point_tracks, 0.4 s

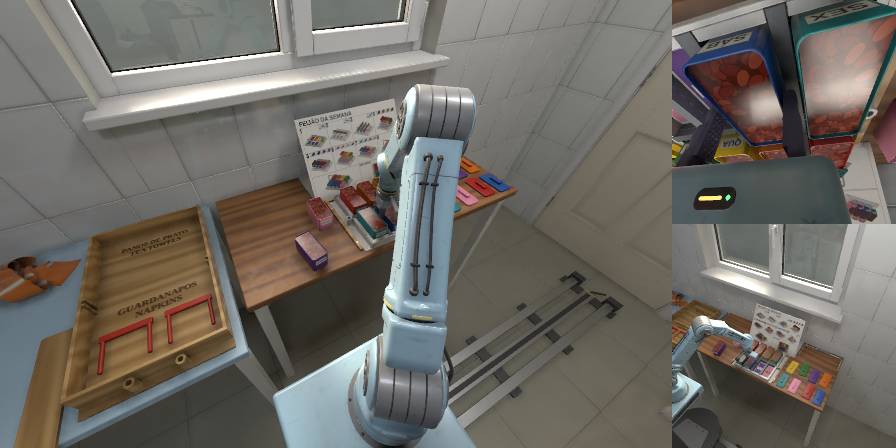R 157 -28 863, -1 70 72, -89 32 -32, 60. Base. Camera 661, 0 -69 -72
0: (388.1, 185.6, 0.777)
1: (392.3, 210.9, 0.876)
2: (372.2, 218.3, 0.850)
base: (0.000, 0.000, 0.000)

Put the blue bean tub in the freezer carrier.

0: (387.9, 179.8, 0.759)
1: (392.3, 206.2, 0.858)
2: (371.7, 213.7, 0.832)
